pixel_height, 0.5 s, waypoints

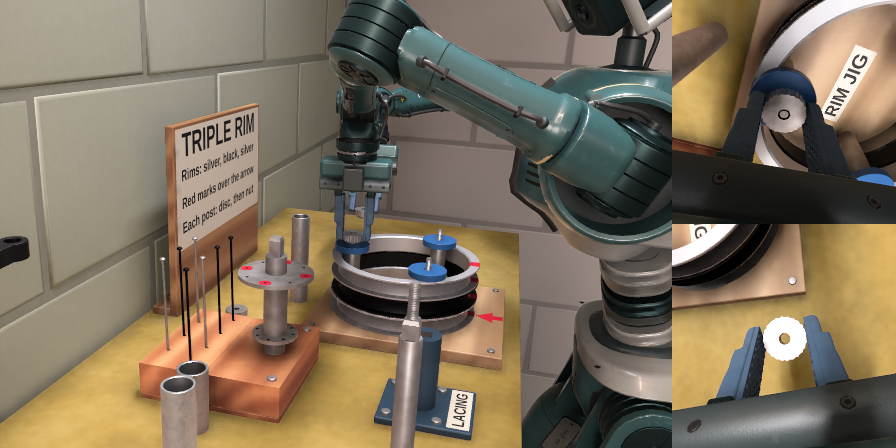R 68 328 1224, -8 87 -49, -99 0 15, 34. L 42 320 1030, 1 100 -2, 99 -1 -15, 33. Base. Camera 456, 1 29 96, 100 -4 0

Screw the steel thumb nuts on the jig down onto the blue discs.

R363205129500500500466 L352232134502625496468 B500500500
